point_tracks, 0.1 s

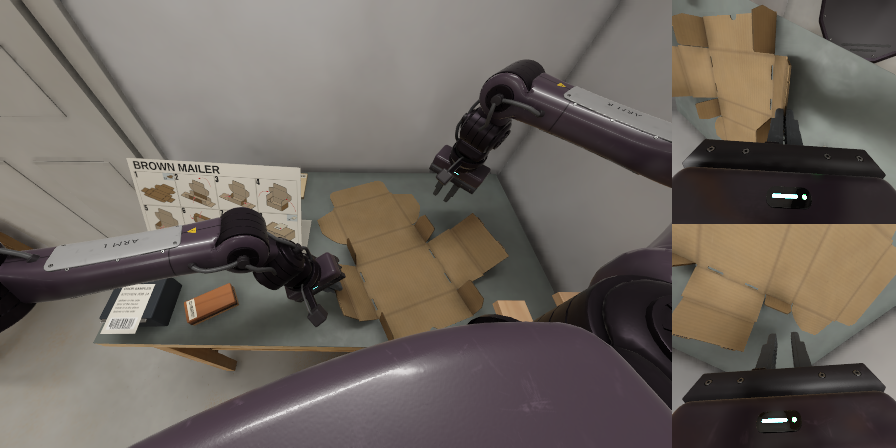R 274 -78 657, 0 46 89, -75 -58 30, 20. L -1 143 583, 44 38 81, -83 51 21, 2. Base. Head -20 54. Camera 673, 0 -58 -82
0: (462.6, 160.7, 0.551)
1: (448.8, 196.7, 0.651)
2: (435.2, 188.3, 0.663)
10: (306.3, 274.2, 0.486)
11: (330.4, 288.0, 0.585)
12: (338.3, 283.5, 0.581)
base: (0.000, 0.000, 0.000)
head: (-0.351, 0.948)

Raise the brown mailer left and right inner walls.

0: (463.3, 161.0, 0.549)
1: (449.7, 197.0, 0.649)
2: (436.1, 188.5, 0.662)
10: (307.0, 274.6, 0.485)
11: (331.3, 288.1, 0.584)
12: (338.6, 284.0, 0.580)
